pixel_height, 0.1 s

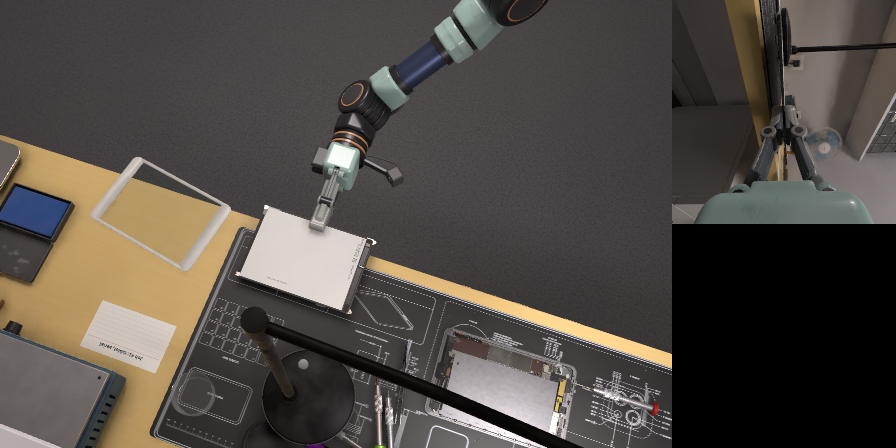R -27 945 395, -33 0 -94, 0 -100 0, 2. Base. Camera 962, 0 92 39, 100 0 0

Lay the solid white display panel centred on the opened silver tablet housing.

R317217042499500500498
